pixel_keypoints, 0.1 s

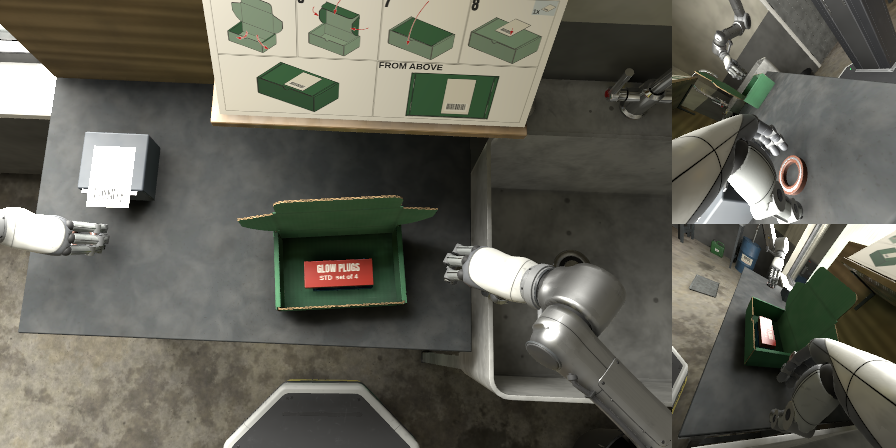R 229 101 964, -1 21 98, -86 -50 10, 40, tips 14 23 134, 25 79 136, 6 79 135, -11 80 131. L -484 26 1070, 11 -4 99, -98 -18 10, 75, tips 11 -5 134, 25 -96 136, 7 -97 136, -11 -97 132. Base. Camera 1079, 1 -20 -98

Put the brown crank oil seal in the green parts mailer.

R653576500648600500619576500t500500500i500500499 L205527507222513506267526507t500500500i500500500m500500500r500500500 B500500500
